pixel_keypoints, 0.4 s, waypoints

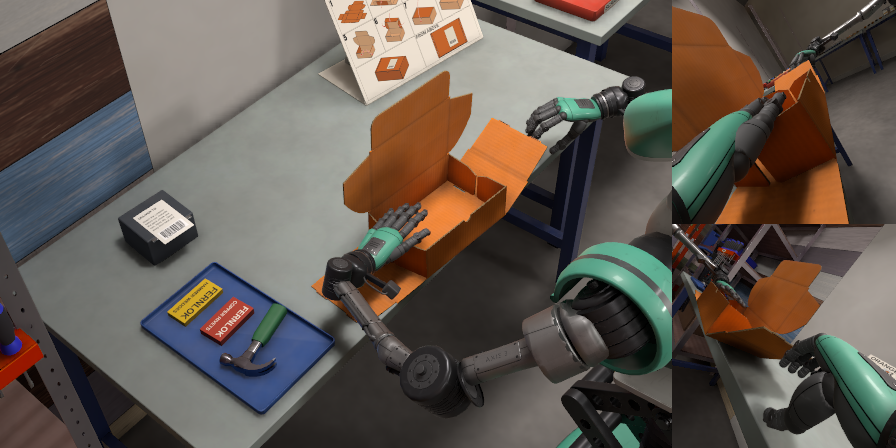R 468 -182 1992, -60 66 44, -76 -32 -57, 56, tips 15 11 125, 21 82 126, 4 82 126, -13 83 122, -27 85 109. L 144 69 1822, 45 30 84, -39 91 -11, 30, tips 57 -104 74, 27 -143 97, 4 -154 102, -18 -145 97, -40 -123 85. Base. Camera 2140, -6 -71 -70

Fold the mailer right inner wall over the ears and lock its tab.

R735335498705402497683380494t500500500i500500500m500500500r500500500l500500500 L545532506564575504574538505t499501501i500499499m500500500r500500500l499502500 B500500500
